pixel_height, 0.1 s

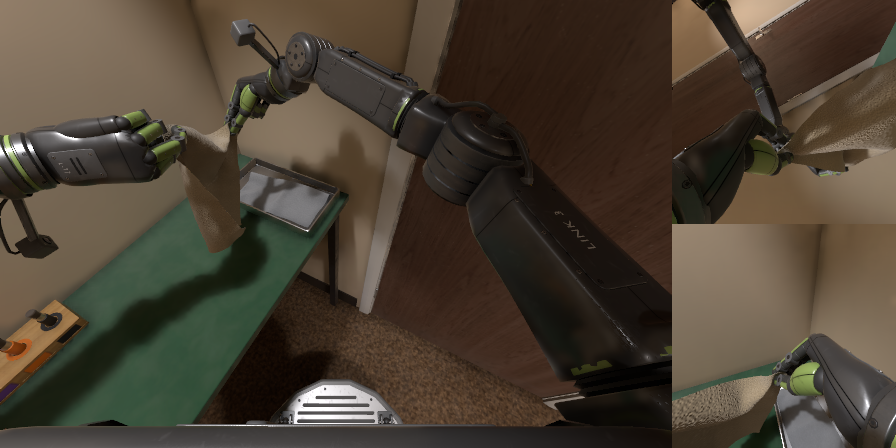R -210 315 500, -58 76 -29, -47 -2 88, 0, tips 16 41 126, 25 51 126, 6 51 126, -10 43 56, -22 42 51. L -233 229 335, 25 21 95, -97 0 25, 0, tips 15 -41 124, 25 -50 126, 6 -52 125, -10 -43 56, -22 -42 51. Base. Head 0 52. Camera 554, 0 79 62, 100 0 0

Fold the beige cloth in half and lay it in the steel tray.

R225132226497500506500t501516494i497491497m500493497r500500500l501499501 L172137325497500501500t502489495i497507497m499506497r500500500l500500500 B500500500 E499500
